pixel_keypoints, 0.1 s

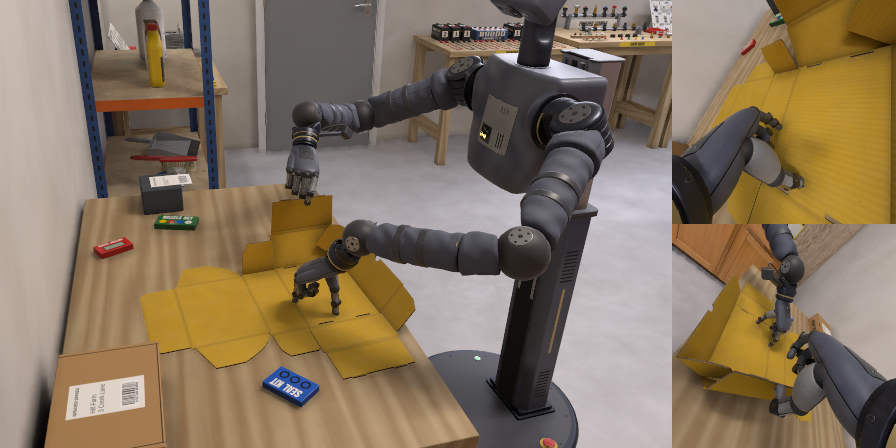R -74 -48 1477, -16 95 28, 12 30 -95, 28, tips 16 17 106, 16 77 108, 7 43 75, -10 40 66, -22 39 59. L -44 174 1360, -3 90 44, 90 22 -38, 56, tips 15 1 125, 14 -97 125, 6 -44 66, -10 -42 59, -22 -41 54. Base. Camera 778, 4 -89 -45

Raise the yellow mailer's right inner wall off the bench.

R480402476472474475473481479t500500500i500500500m500500500r500500500l500500500 L481557505493634506469623502t501495500i502506501m500500502r500500502l501500501
